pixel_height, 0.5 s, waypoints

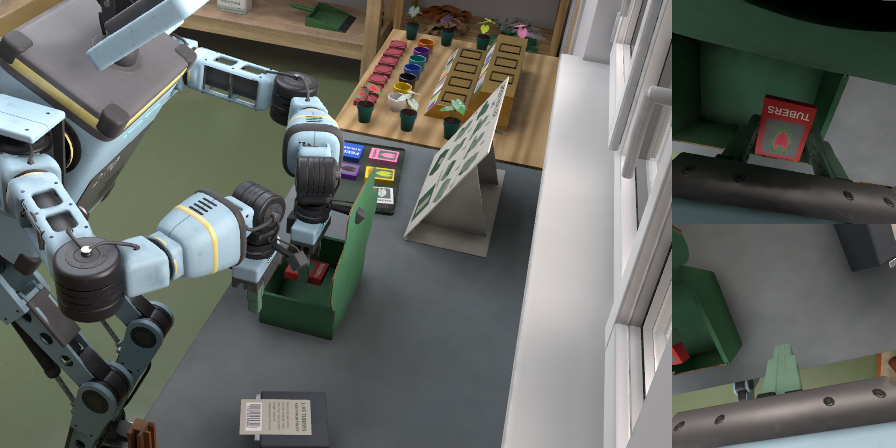R -69 977 1186, 0 100 0, -28 0 -96, 0. L 24 995 1334, 0 100 0, -29 0 -96, 57. Base. Camera 1108, 4 55 83, 100 -8 0

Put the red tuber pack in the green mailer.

R254303132500500500501 L308275090500499500499 B500500500
